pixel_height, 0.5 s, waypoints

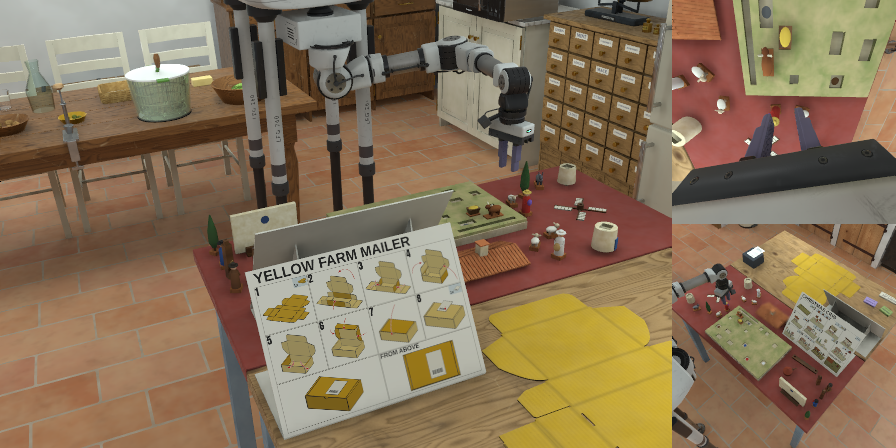R 418 695 1642, 0 100 0, -59 0 81, 30. Base. Camera 847, -2 46 89, 100 5 0

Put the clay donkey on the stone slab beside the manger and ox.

R528147155501430499508 B500500500
